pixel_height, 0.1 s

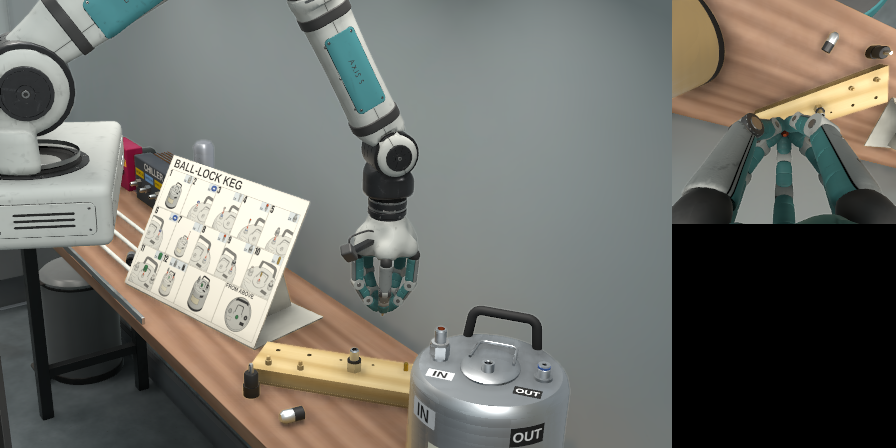R 87 642 1312, 0 100 1, 2 -1 100, 5, tips 0 -10 146, 11 -3 146, 7 9 146, -6 8 146, -9 -3 146. Base. Camera 859, 1 36 93, 100 -2 0

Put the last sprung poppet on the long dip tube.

R395294248499500500495t500504498i495502497m497496497r503495497l505502497
